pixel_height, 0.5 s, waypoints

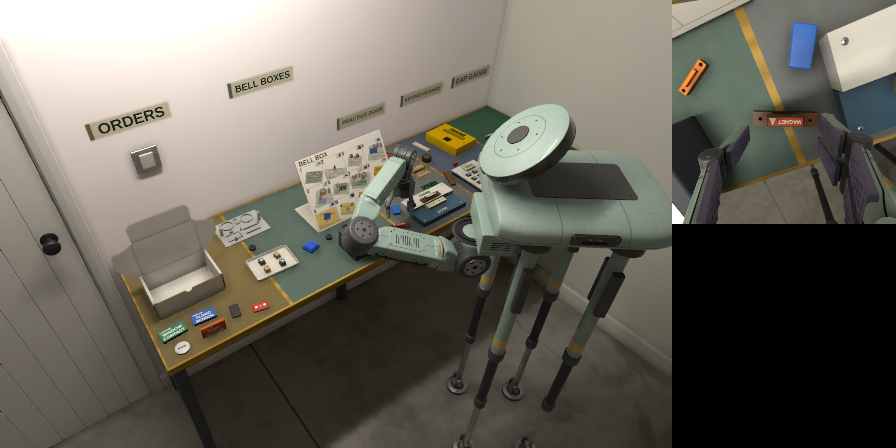R 208 1146 1396, -1 100 1, 98 0 22, 72. Base. Camera 1221, -1 65 76, 100 2 0

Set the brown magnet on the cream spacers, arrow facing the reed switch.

R398221027498502499500 B500500500
